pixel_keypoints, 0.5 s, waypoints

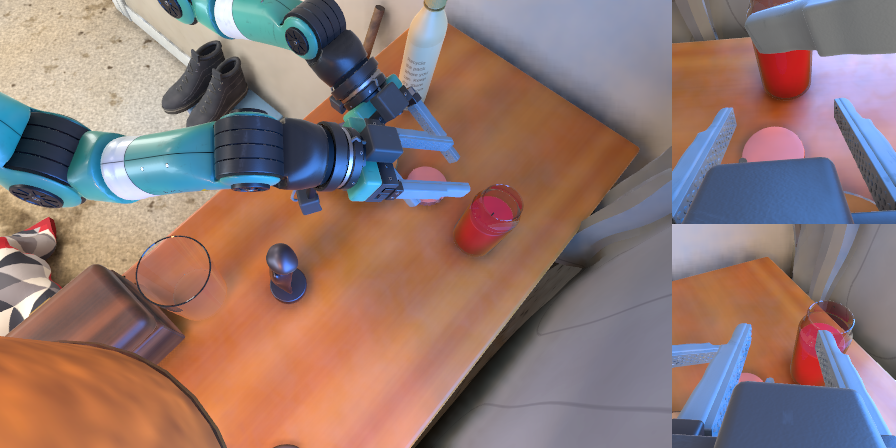R 134 -68 527, 88 -1 48, 21 90 -37, 52. L 130 -67 611, 64 73 24, -66 69 -30, 80. Base. Camera 600, 1 -38 -92

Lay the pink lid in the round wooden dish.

R523392565592368575608467562 L492274532532406533570333535
